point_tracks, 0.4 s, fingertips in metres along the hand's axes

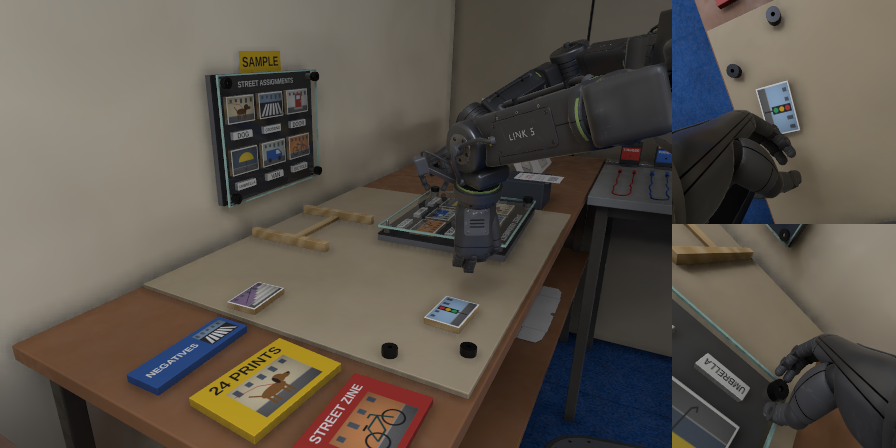R 268 -101 1315, 3 95 32, -88 -12 47, 31, tips 12 18 104, 20 61 105, 6 62 105, -9 34 51, -18 33 46. L 198 41 776, 13 32 94, 2 -95 32, 14, tips 13 -26 104, 20 -52 105, 6 -53 106, -8 -34 55, -18 -33 50. Base. Camera 394, -2 -95 -32
0: (436.0, 140.7, 1.277)
1: (443.8, 186.3, 1.303)
2: (425.5, 184.6, 1.327)
3 thumb: (0.012, 0.018, 0.104)
4 index: (0.020, 0.061, 0.105)
5 middle: (0.006, 0.062, 0.105)
6 ring: (-0.009, 0.034, 0.051)
7 little: (-0.018, 0.033, 0.046)
10: (469.8, 225.2, 0.663)
11: (459.6, 238.5, 0.781)
12: (460.8, 259.2, 0.770)
13 thumb: (0.013, -0.026, 0.104)
14 index: (0.020, -0.052, 0.105)
15 middle: (0.006, -0.053, 0.106)
16 ring: (-0.008, -0.034, 0.055)
17 little: (-0.018, -0.033, 0.050)
base: (0.000, 0.000, 0.000)

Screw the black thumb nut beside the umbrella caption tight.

0: (436.2, 139.6, 1.277)
1: (443.8, 183.6, 1.320)
2: (425.3, 184.9, 1.312)
3 thumb: (0.013, 0.017, 0.104)
6 ring: (-0.008, 0.033, 0.055)
7 little: (-0.018, 0.033, 0.049)
10: (470.1, 224.8, 0.663)
11: (459.8, 238.3, 0.781)
12: (461.0, 259.1, 0.770)
16 ring: (-0.009, -0.034, 0.055)
